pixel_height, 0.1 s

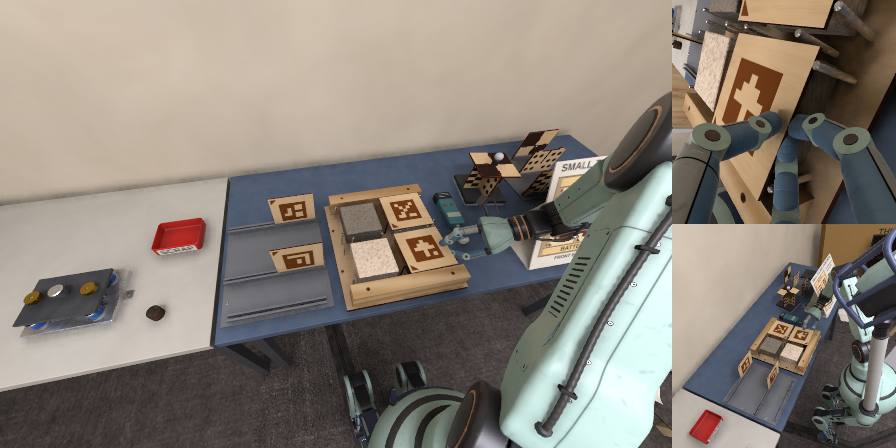R 300 562 359, -82 56 8, 56 83 -8, 3, tips 0 -10 147, 6 7 147, -6 6 146. Base. Head -12 53. Camera 627, 0 79 61, 100 0 0

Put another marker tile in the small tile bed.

R445244061500500499497t500505498i498495497m502496498 B500500500 E499500
